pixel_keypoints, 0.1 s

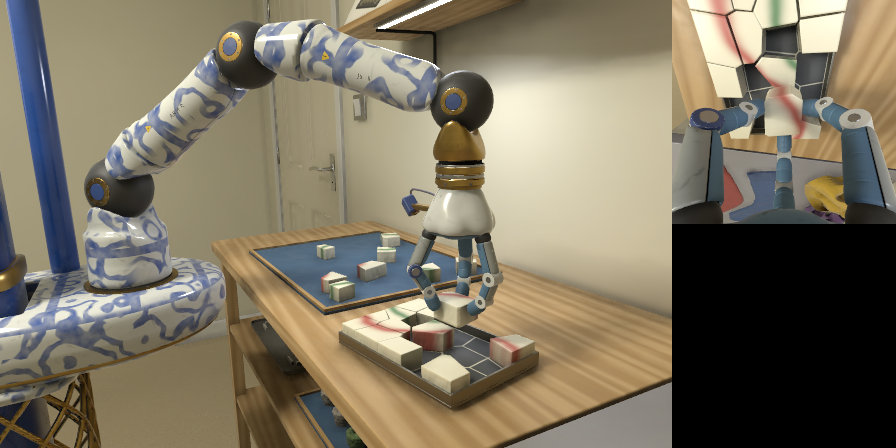R 160 99 621, 3 98 20, 100 -5 7, 41, tips 0 -30 146, 25 14 146, -23 14 146. Base. Camera 310, -4 -98 -19

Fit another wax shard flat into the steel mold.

R628480482610617483644614480t500506498i493494497m506497498 B500500500
